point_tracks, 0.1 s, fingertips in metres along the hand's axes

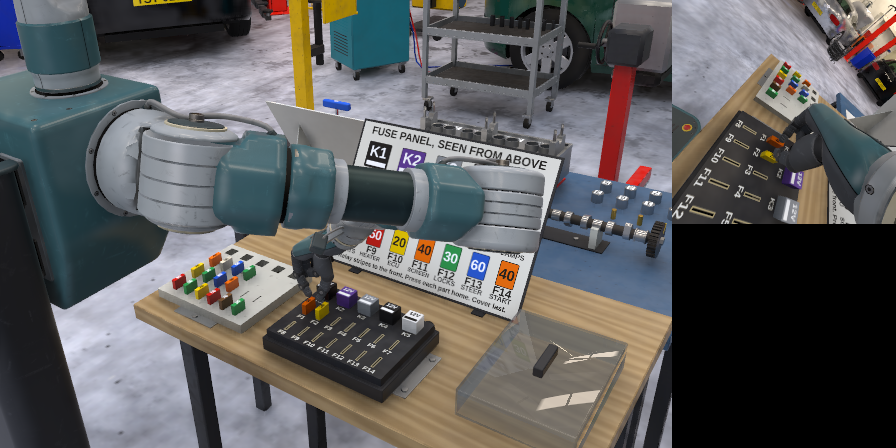R -38 120 1210, 2 88 48, -79 -27 54, 3, tips 15 35 124, 15 61 125, 6 45 63, -10 43 56, -22 41 51. Base. Camera 1610, -4 -88 -47
0: (310.6, 231.8, 1.153)
1: (318.5, 293.7, 1.204)
2: (308.3, 289.4, 1.217)
3 thumb: (0.015, 0.035, 0.124)
4 index: (0.015, 0.061, 0.125)
5 middle: (0.006, 0.045, 0.063)
6 ring: (-0.010, 0.043, 0.056)
7 little: (-0.022, 0.041, 0.051)
base: (0.000, 0.000, 0.000)

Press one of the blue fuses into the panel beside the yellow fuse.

0: (286.2, 220.0, 1.179)
1: (295.4, 281.3, 1.229)
2: (284.6, 276.8, 1.243)
3 thumb: (0.015, 0.033, 0.124)
4 index: (0.016, 0.061, 0.125)
5 middle: (0.006, 0.044, 0.068)
6 ring: (-0.010, 0.042, 0.060)
7 little: (-0.021, 0.039, 0.055)
